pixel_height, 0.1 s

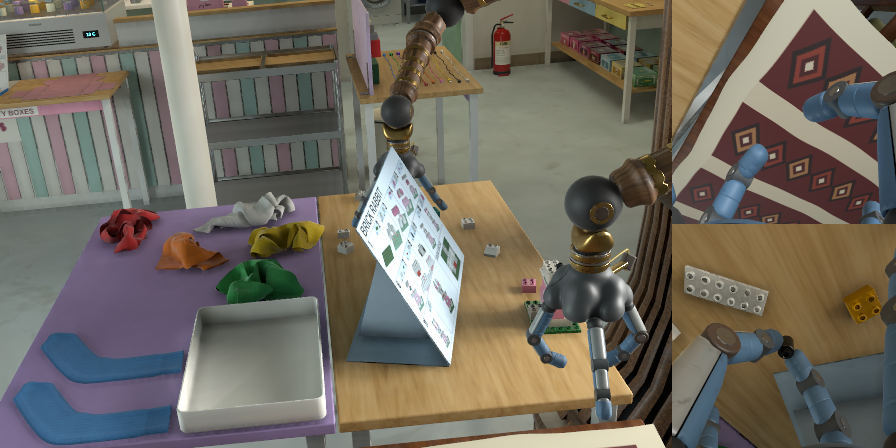R 105 831 1884, -2 100 0, 32 1 -95, 10, tips 0 -15 178, 124 0 174, 1 15 178, -125 0 173. L 343 752 1057, 0 100 0, 100 0 -9, 53, tips 0 36 166, 146 0 158, 0 -36 166, -146 0 158. Base. Camera 909, -3 41 91, 100 8 0

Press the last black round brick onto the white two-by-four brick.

R417205096500499499490t500507496i504500497m500490494r506500502 L583362158t500500500i500500500m500500499r500500501 B500500500
